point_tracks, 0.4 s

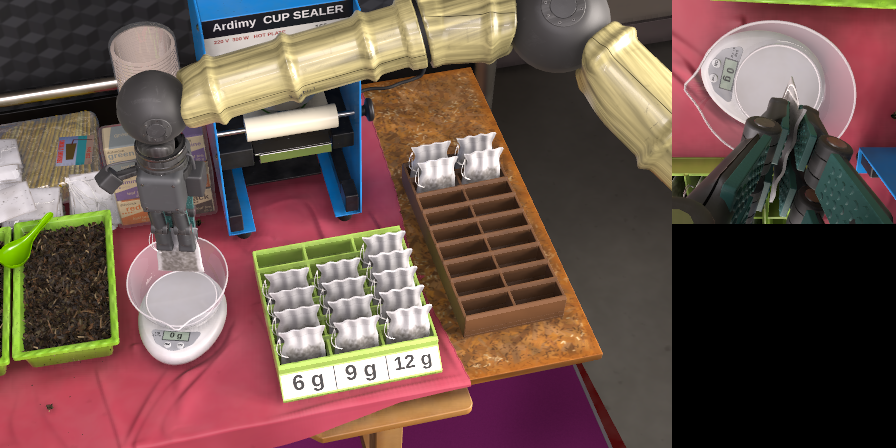R -213 15 1493, 1 66 75, 7 -75 66, 6. Base. Camera 1274, -2 -67 -74
0: (164.2, 171.7, 1.403)
1: (173.8, 241.9, 1.484)
2: (177.0, 227.1, 1.501)
base: (0.000, 0.000, 0.000)

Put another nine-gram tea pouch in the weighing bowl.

0: (164.6, 194.1, 1.429)
1: (174.5, 261.4, 1.511)
2: (177.4, 247.3, 1.528)
